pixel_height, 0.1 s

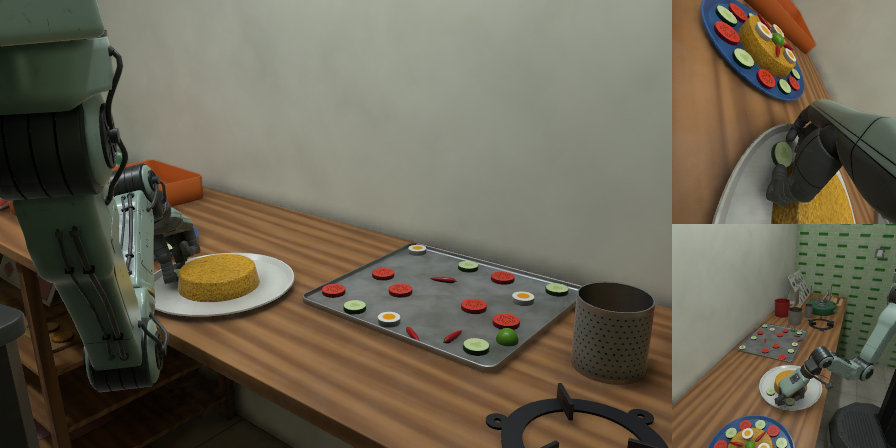R -346 538 1268, 21 98 0, 1 0 100, 28, tips 22 23 129, 22 89 131, 8 53 88, -13 48 78. Base. Camera 547, -1 33 95, 100 4 0

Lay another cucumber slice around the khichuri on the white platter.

R178272013500500500501t500500500i500500500m500500500r500500502 B500500500
